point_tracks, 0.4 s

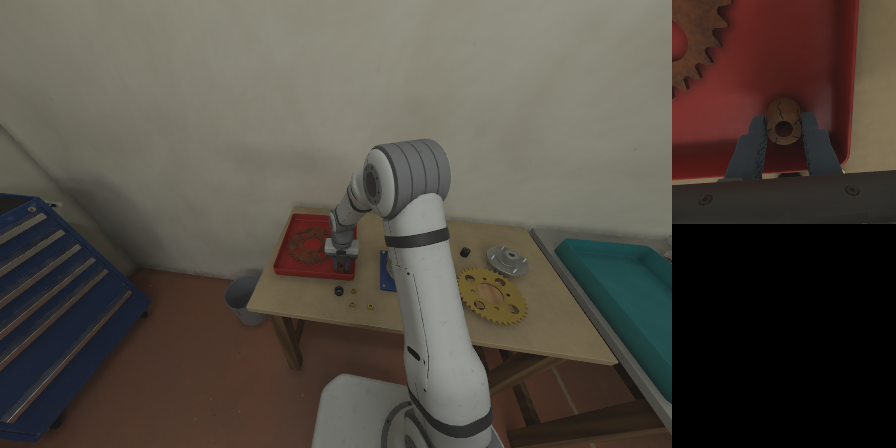R 20 153 823, 0 74 67, 100 6 -7, 28. Base. Head 10 42. Camera 703, 0 -74 -67
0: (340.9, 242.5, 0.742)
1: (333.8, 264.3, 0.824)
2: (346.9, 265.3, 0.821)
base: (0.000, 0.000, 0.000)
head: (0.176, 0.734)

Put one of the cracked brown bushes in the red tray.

0: (340.9, 242.7, 0.742)
1: (331.6, 264.3, 0.824)
2: (349.1, 265.7, 0.820)
head: (0.174, 0.732)
